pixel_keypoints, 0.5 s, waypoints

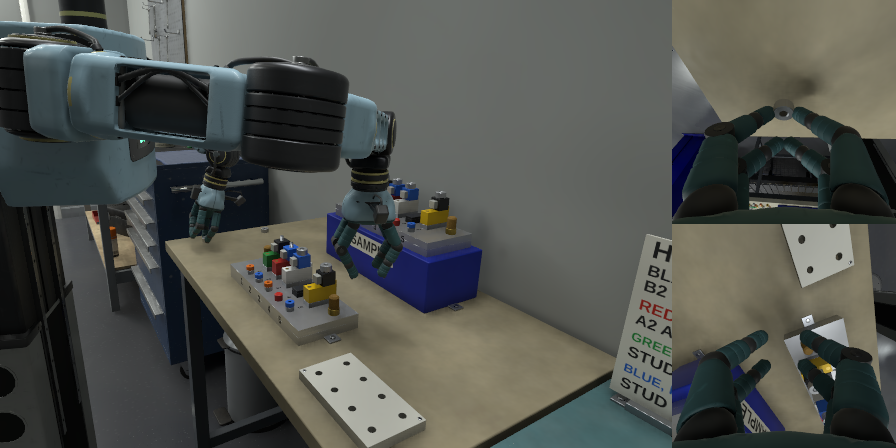R 50 70 773, -2 95 30, -99 3 -17, 32, tips 19 -24 131, 19 24 131, -19 24 131, -19 -23 131. L -357 28 1207, -33 92 20, 46 34 -82, 17, tips 18 16 131, 19 -17 131, -19 -7 128, -19 7 128. Base. Camera 1288, 2 -95 -30

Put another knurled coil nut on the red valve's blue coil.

R532457500542559499515561501t500500500i500500500m500500499r500500499 L418421457421493472413491450t500493498i500511496m500501500r500499500 B500500500
